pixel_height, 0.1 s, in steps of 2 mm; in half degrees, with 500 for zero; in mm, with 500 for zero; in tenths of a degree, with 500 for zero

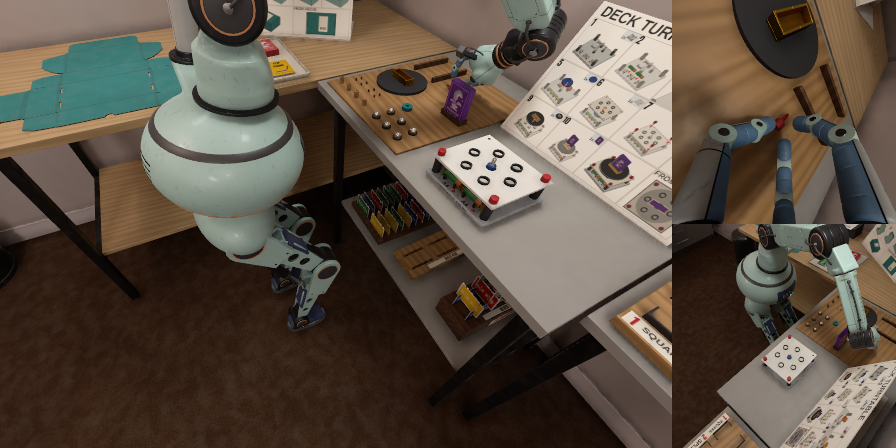R 348 435 884, -32 71 63, 59 -36 72, 24, tips 0 -20 146, 17 10 147, -17 10 146. Base. Camera 1278, 1 77 64, 100 -2 0

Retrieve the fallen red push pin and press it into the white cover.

R456081420500500500499t500500500i500499499m500500500 B500500500
